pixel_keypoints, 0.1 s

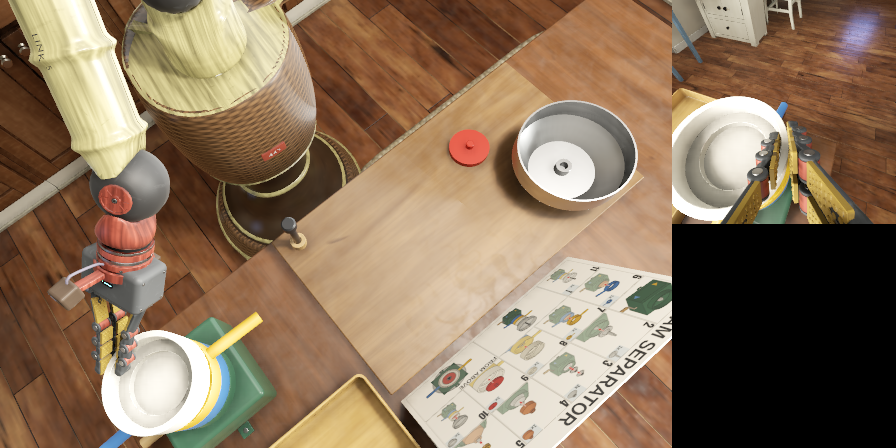R -305 187 672, -27 83 48, -87 -43 25, 8. Camera 939, -11 -34 -94

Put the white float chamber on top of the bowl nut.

R287603506288704508276693505
